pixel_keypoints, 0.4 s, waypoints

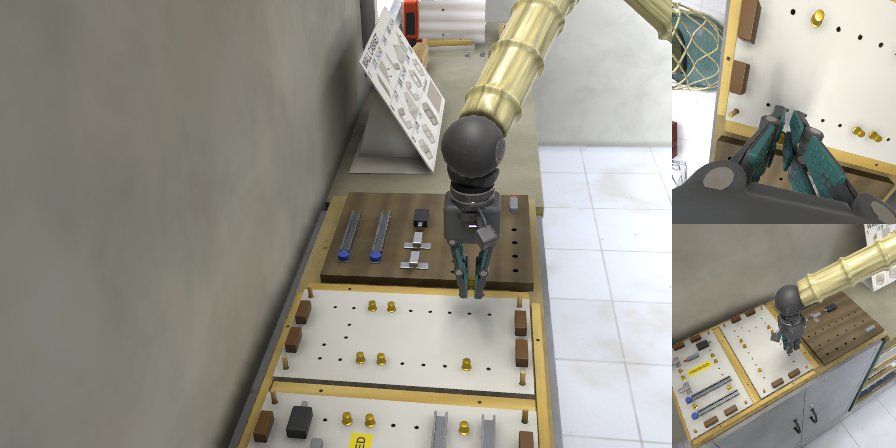R 211 88 1143, 9 85 52, -98 -2 20, 10. Base. Camera 777, -9 -85 -52

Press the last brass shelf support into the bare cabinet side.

R632514493638613493625612492 B500500500
